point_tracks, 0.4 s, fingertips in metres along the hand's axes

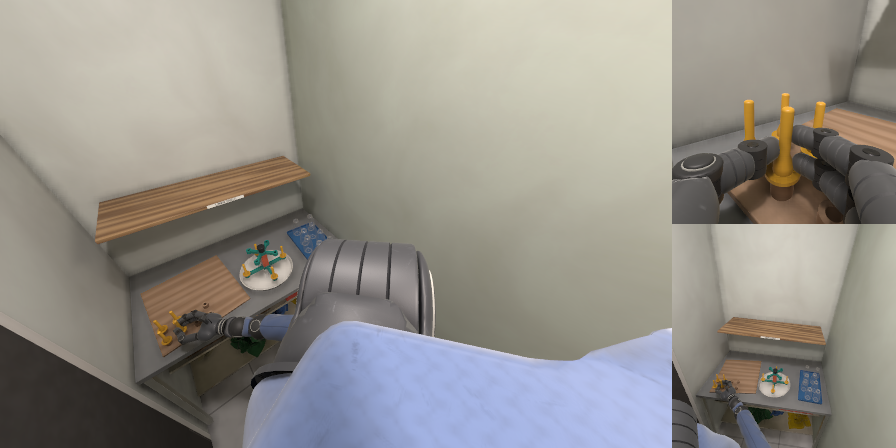R -645 428 931, -99 6 13, 7 -61 79, 8, tips 0 -14 176, 15 14 178, -15 19 178. Base. Head -77 38. Camera 1759, 0 -79 -62
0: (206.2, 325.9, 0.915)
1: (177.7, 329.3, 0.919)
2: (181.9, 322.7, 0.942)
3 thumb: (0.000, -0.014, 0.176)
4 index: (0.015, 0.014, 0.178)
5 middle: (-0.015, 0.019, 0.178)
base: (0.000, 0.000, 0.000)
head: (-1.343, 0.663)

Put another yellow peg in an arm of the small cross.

0: (215.3, 310.2, 0.925)
1: (187.7, 312.7, 0.933)
2: (190.5, 308.3, 0.949)
3 thumb: (0.000, 0.000, 0.170)
4 index: (0.015, 0.002, 0.174)
5 middle: (-0.015, 0.006, 0.174)
head: (-1.342, 0.663)
